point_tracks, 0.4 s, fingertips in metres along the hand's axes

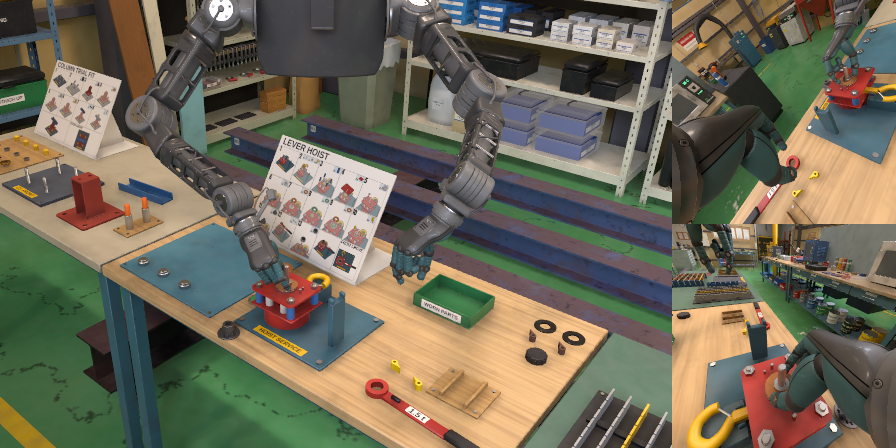R -115 129 1563, 46 74 49, 17 47 -87, 20, tips 16 22 124, 15 71 125, 6 44 67, -10 42 59. L 153 106 1384, -2 88 47, 93 -16 34, 17, tips 15 -25 125, 15 -70 125, 6 -43 74, -10 -40 66. Base. Camera 947, 2 -89 -46
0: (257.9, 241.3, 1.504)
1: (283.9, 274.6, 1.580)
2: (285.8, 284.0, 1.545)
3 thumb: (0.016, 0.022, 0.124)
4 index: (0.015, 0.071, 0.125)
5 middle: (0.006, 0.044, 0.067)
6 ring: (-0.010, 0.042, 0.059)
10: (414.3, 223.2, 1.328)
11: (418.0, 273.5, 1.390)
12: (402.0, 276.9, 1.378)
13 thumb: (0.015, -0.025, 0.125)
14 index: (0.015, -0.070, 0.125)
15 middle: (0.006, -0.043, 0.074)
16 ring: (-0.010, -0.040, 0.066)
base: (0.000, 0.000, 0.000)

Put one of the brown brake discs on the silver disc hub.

0: (257.8, 241.4, 1.504)
1: (283.7, 274.0, 1.583)
2: (285.8, 284.8, 1.543)
3 thumb: (0.015, 0.018, 0.124)
4 index: (0.015, 0.076, 0.125)
5 middle: (0.006, 0.043, 0.074)
6 ring: (-0.010, 0.040, 0.066)
14 index: (0.015, -0.069, 0.125)
15 middle: (0.006, -0.044, 0.074)
